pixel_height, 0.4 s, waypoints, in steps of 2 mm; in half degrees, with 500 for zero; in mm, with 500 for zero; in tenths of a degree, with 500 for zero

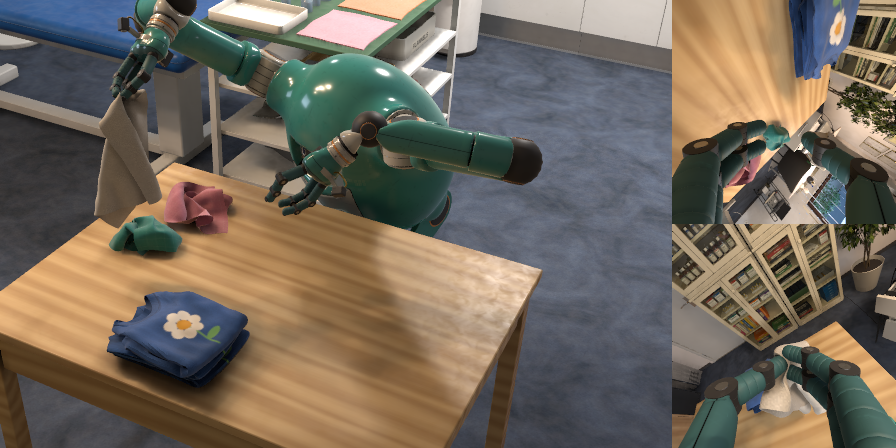R -388 797 1656, -38 53 -76, -65 43 62, 0, tips 0 -5 143, 12 6 145, -12 7 146. L -88 1008 1619, -75 64 -13, -51 -70 -49, 36, tips 0 27 145, 12 -26 146, -12 -26 146. Base. Camera 1978, 1 55 84, 100 -2 0

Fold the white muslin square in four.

R123093590t500509496i500491496m500492496 L279200485500500500501t500500500i500500500m500500500 B493509504
